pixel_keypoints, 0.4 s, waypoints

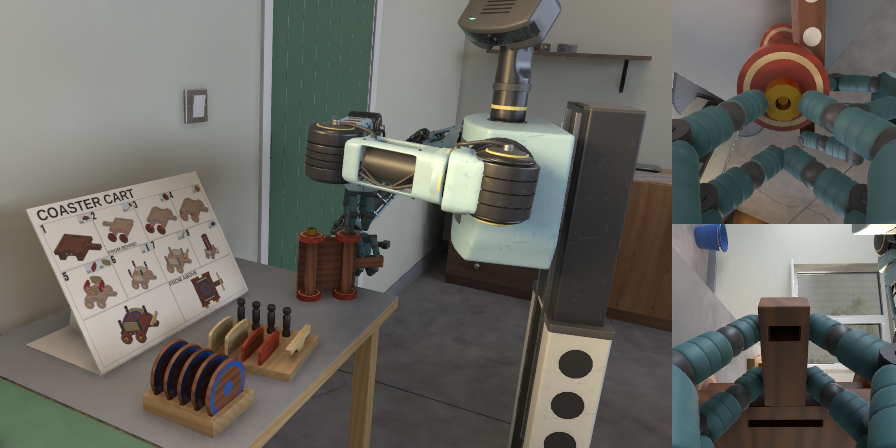R 76 88 1325, 21 29 -93, 5 -96 -29, 19, tips 18 -17 130, 19 18 130, -19 18 130, -19 -17 130. L 48 3 1267, -6 96 28, -13 -29 95, 16, tips 18 16 130, 19 -17 130, -19 -6 127, -19 5 127. Base. Camera 533, 5 -96 -28

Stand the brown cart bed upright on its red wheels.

R519529500530561498532546502t500524490i500460474m500460474r500540472 L521425487521503479513505496t500485494i500522490m500511494r500489494 B500500500
